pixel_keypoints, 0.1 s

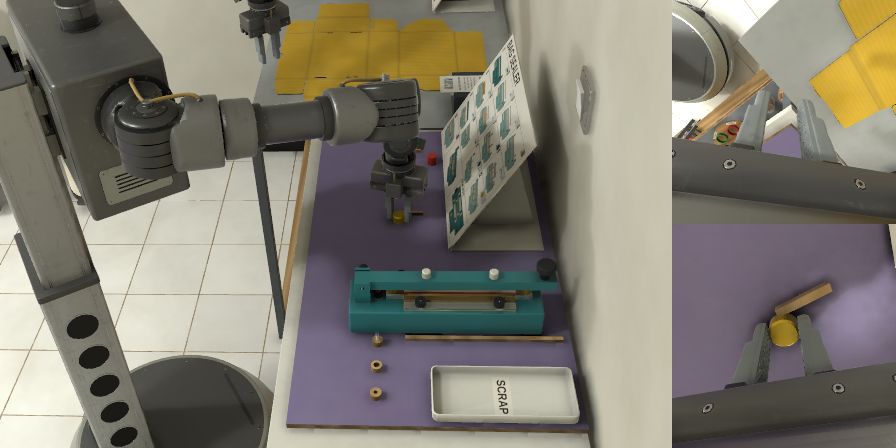R 135 -22 1771, 5 76 65, 95 17 -27, 27. L -161 -406 2002, 6 76 65, 82 -41 40, 28. Base. Camera 1973, -6 -76 -65

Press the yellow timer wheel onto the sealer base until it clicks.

R561416500557483498566484502 L427180500 B500500500
